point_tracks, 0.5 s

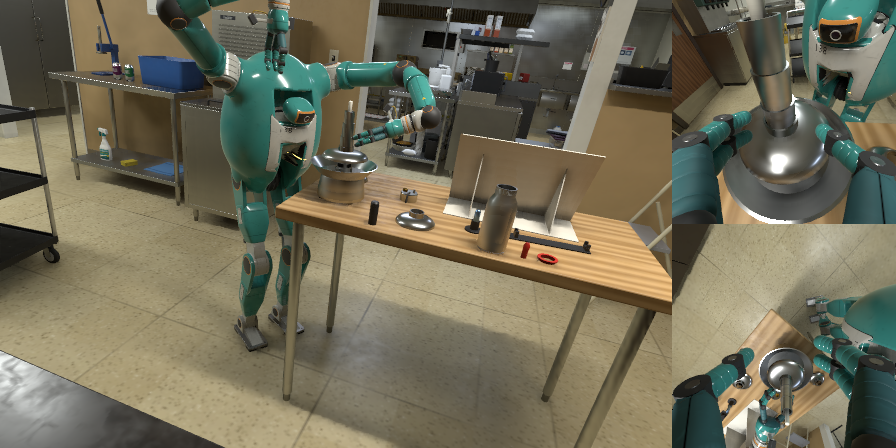R -173 -455 1217, -10 91 40, -40 -40 82, 66, tips 0 -42 145, 12 40 146, -12 41 147. L 80 -277 1398, -93 26 25, 20 -20 96, 70, tips 0 44 145, 12 -43 147, -12 -43 146. Base. Camera 1336, 10 -91 -40
0: (277.1, 19.7, 1.169)
1: (279.6, 67.0, 1.181)
2: (271.1, 64.2, 1.252)
3: (0.000, -0.042, 0.145)
4: (0.012, 0.040, 0.146)
5: (-0.012, 0.041, 0.147)
10: (394.1, 127.9, 1.368)
11: (361.1, 139.3, 1.441)
12: (357.2, 139.7, 1.355)
13: (0.000, 0.044, 0.145)
14: (0.012, -0.043, 0.147)
15: (-0.012, -0.043, 0.146)
base: (0.000, 0.000, 0.000)

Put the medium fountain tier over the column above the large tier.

3: (0.000, -0.043, 0.145)
4: (0.012, 0.042, 0.146)
10: (415.2, 112.6, 1.354)
11: (377.9, 126.3, 1.397)
12: (383.7, 126.9, 1.310)
